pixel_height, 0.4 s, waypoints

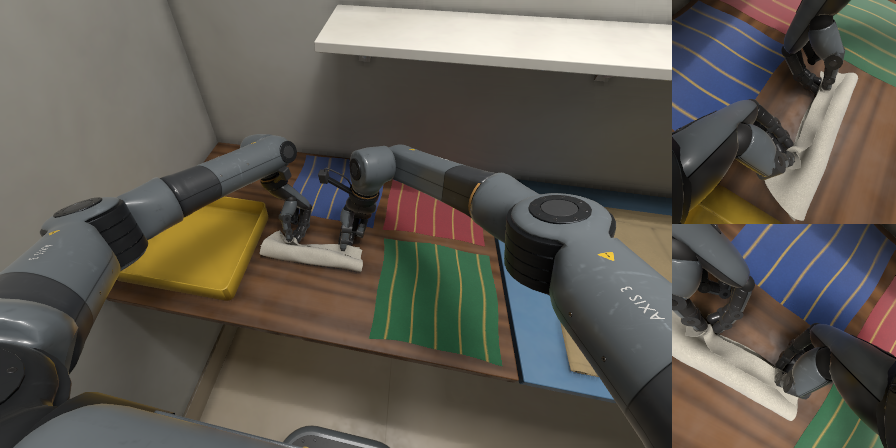R 20 601 431, -23 75 -62, 12 66 74, 3, tips 17 39 122, 25 59 124, 6 60 123, -13 41 61. L -106 606 461, -12 73 -67, -68 -55 -49, 3, tips 17 -33 122, 24 -54 124, 6 -51 122, -13 -41 61. Base. Head 11 50. Camera 627, 0 77 64, 100 0 0

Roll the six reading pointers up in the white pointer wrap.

R343242030500500500522t499486502i501509501m500509502r500499504 L293234025500500500525t499508502i502486500m500476503r500501505 B500500500
